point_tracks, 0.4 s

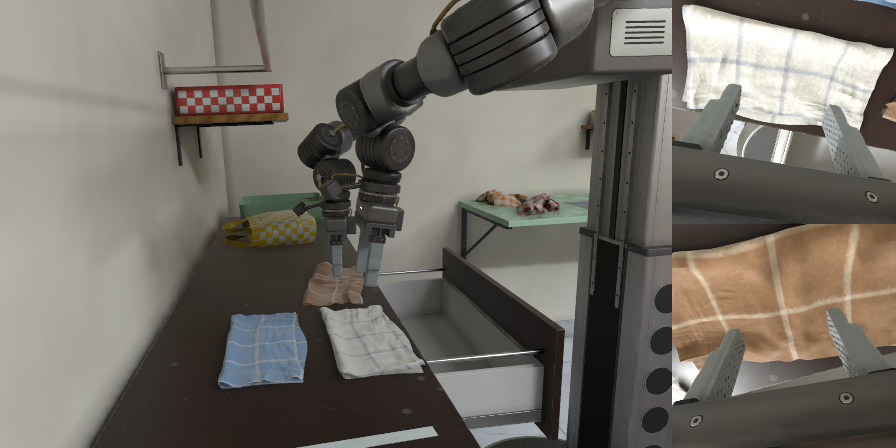R 3 97 1081, 3 98 20, 1 -20 98, 70. L 51 80 790, -13 98 18, -12 -19 97, 70. Base. Camera 1162, -4 -98 -20
0: (334.9, 213.7, 1.057)
1: (336.4, 271.0, 1.037)
2: (336.6, 259.6, 1.126)
10: (375.8, 200.3, 0.769)
11: (360.5, 263.1, 0.834)
12: (370.6, 278.9, 0.746)
base: (0.000, 0.000, 0.000)

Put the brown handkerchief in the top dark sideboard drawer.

0: (335.1, 224.4, 1.065)
1: (336.2, 281.4, 1.045)
2: (337.2, 269.3, 1.134)
10: (375.8, 200.2, 0.769)
11: (360.5, 263.0, 0.834)
12: (370.5, 278.8, 0.747)
